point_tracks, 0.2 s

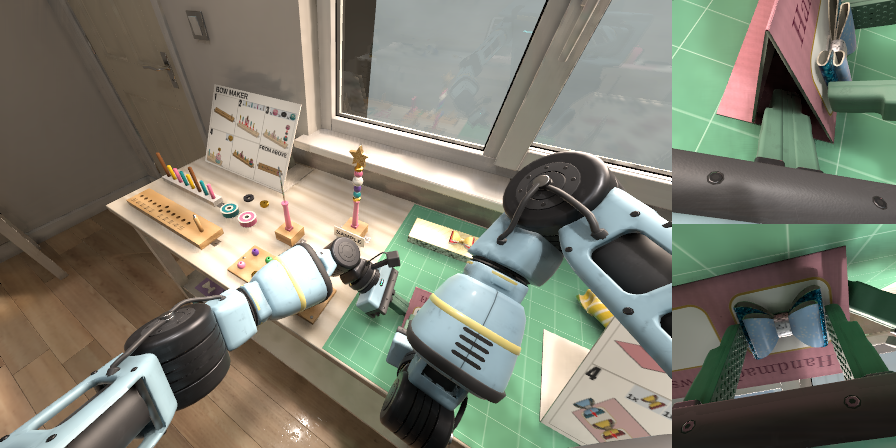R 185 210 516, 40 -14 90, -88 -31 35, 61. L 165 200 573, 77 62 15, -39 64 -66, 0. Base. Camera 1317, 0 -73 -69
0: (421.6, 367.0, 0.407)
1: (448.7, 337.7, 0.502)
2: (407.8, 319.3, 0.530)
10: (368.9, 280.9, 0.555)
11: (408.5, 316.8, 0.566)
12: (410.3, 309.0, 0.579)
base: (0.000, 0.000, 0.000)

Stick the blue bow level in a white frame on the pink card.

0: (421.8, 363.3, 0.415)
1: (447.8, 335.0, 0.510)
2: (408.6, 317.5, 0.537)
10: (368.3, 284.3, 0.562)
11: (406.1, 320.2, 0.575)
12: (407.9, 312.4, 0.589)
